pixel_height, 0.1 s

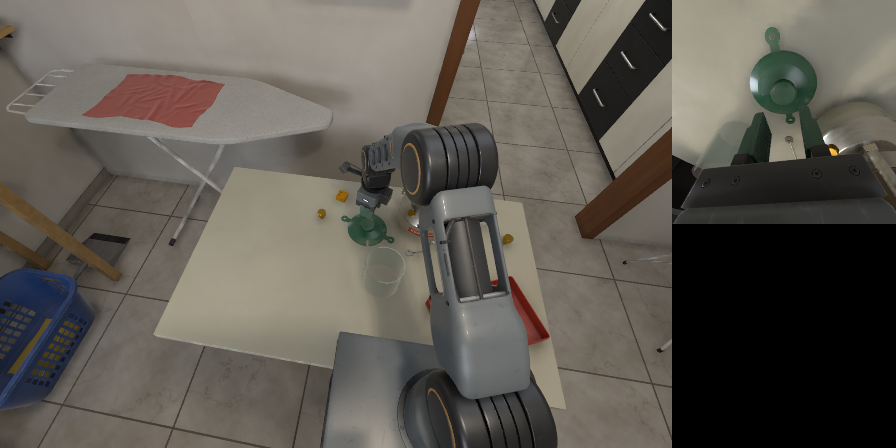R 98 704 535, -1 100 0, 50 0 86, 37. Base. Camera 812, 0 83 56, 100 0 0

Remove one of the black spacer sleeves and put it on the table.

R374191175500512500491 B500500500
